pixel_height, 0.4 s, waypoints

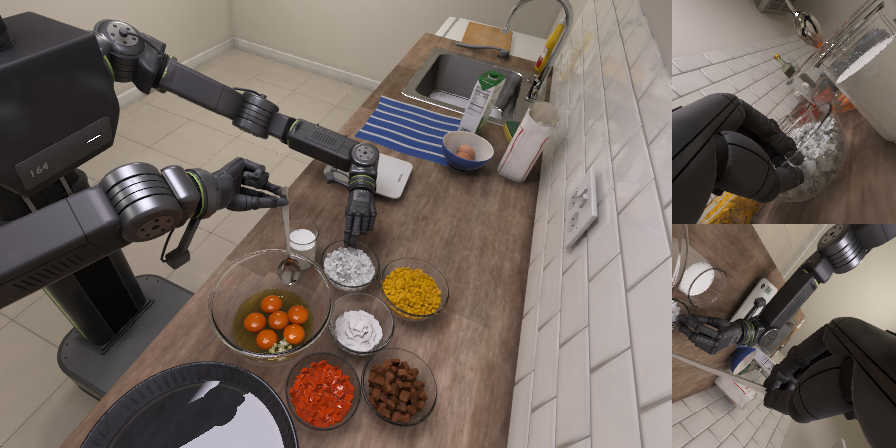R -46 398 420, 95 27 15, -22 27 94, 0, tips 13 33 105, 20 42 105, 6 44 105, -9 36 47, -18 35 43. L 92 618 531, -5 79 -61, 8 61 79, 1, tips 13 -33 104, 20 -46 105, 5 -46 105, -9 -36 47, -18 -35 43. Camera 664, 7 73 68, 100 -10 0

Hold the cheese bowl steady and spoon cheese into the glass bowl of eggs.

R316153262473495489500t506519492i496488494m499495497r500499500l500500500 L349241047500500500499t500490496i499506497m500505498r500501500l500500500
